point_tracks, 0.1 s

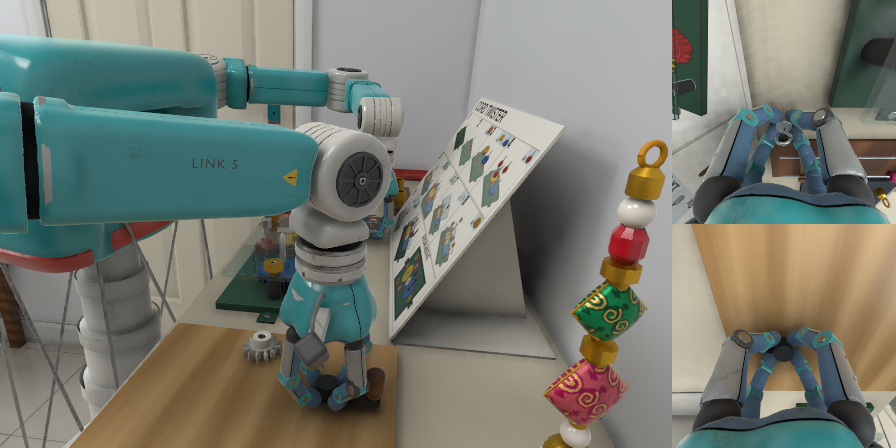R -9 158 417, -3 94 35, -61 -29 74, 16, tips 0 -14 122, 14 0 121, 0 15 122, -16 0 122. L 69 16 830, -3 94 35, -78 19 -59, 10, tips 0 11 122, 11 0 122, 0 -12 122, -12 0 122. Base. Camera 314, 3 -94 -34
0: (329.1, 275.5, 0.376)
1: (337.0, 399.1, 0.404)
2: (314.6, 377.6, 0.431)
3: (0.000, -0.014, 0.122)
4: (0.014, 0.000, 0.121)
5: (0.000, 0.015, 0.122)
6: (-0.016, 0.000, 0.122)
10: (375.5, 169.4, 0.789)
11: (365.5, 233.0, 0.821)
12: (377.2, 229.8, 0.839)
13: (0.000, 0.011, 0.122)
14: (0.011, 0.000, 0.122)
15: (0.000, -0.012, 0.122)
16: (-0.012, 0.000, 0.122)
base: (0.000, 0.000, 0.000)

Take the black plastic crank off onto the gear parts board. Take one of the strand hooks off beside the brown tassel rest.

0: (328.5, 279.1, 0.376)
1: (332.2, 398.0, 0.410)
2: (318.6, 384.8, 0.426)
3: (0.000, -0.009, 0.119)
4: (0.007, 0.000, 0.118)
5: (-0.001, 0.007, 0.117)
6: (-0.007, 0.000, 0.118)
10: (374.9, 171.3, 0.790)
11: (367.1, 234.2, 0.825)
12: (374.9, 232.0, 0.837)
13: (0.000, 0.005, 0.119)
14: (0.004, 0.000, 0.118)
15: (0.000, -0.003, 0.118)
16: (-0.004, 0.000, 0.118)
base: (0.000, 0.000, -0.001)
